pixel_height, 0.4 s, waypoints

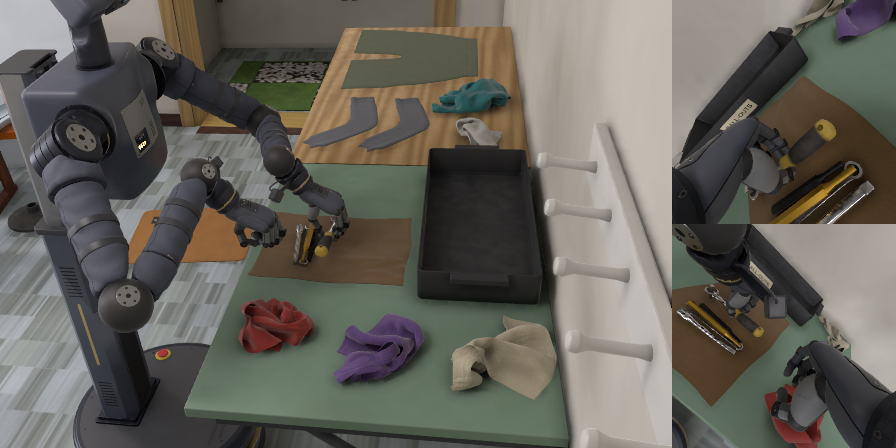R -213 896 1273, 0 100 0, 100 0 2, 9, tips 17 30 106, 18 64 108, 7 44 74, -10 40 66, -21 39 60. L -75 977 1429, 2 100 7, -97 0 22, 17, tips 15 -30 124, 21 -61 125, 4 -61 126, -13 -54 121, -27 -58 109. Base. Camera 1019, -3 55 83, 100 6 0

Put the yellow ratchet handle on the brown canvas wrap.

R262247123500500500501t500500500i500500500m500500500r500500500l500500500 L328237030499500501485t502472489i499516494m501511495r500501499l500500500 B500500500
